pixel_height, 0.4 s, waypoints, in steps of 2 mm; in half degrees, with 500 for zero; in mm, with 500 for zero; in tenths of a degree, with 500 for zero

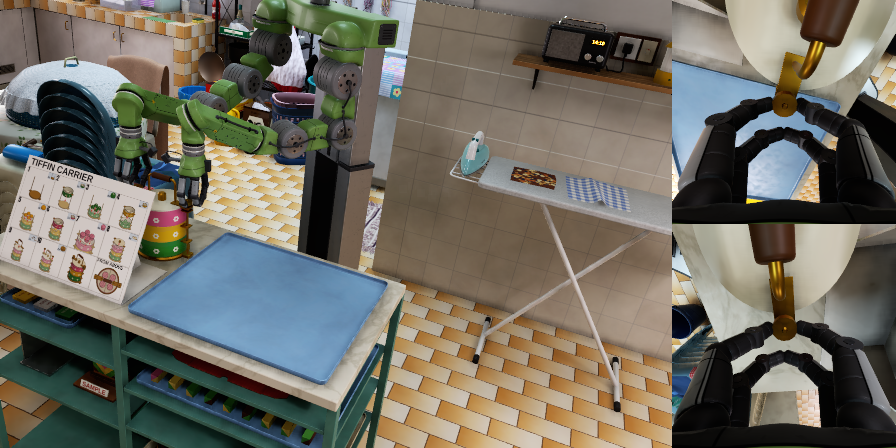R -514 757 1600, 0 100 0, -44 0 -90, 20, tips 18 -17 146, 18 19 146, -18 5 142, -18 -5 142. L -320 759 1522, 1 100 0, 16 0 99, 19, tips 18 18 145, 18 -17 145, -18 -5 140, -18 5 140. Base. Camera 1761, 5 46 89, 99 -11 0

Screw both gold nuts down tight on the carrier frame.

R132183502500500500485t500521490i500468485m500483491r500517491 L192201502500517500485t500472486i500538479m500524486r500476486 B500500500
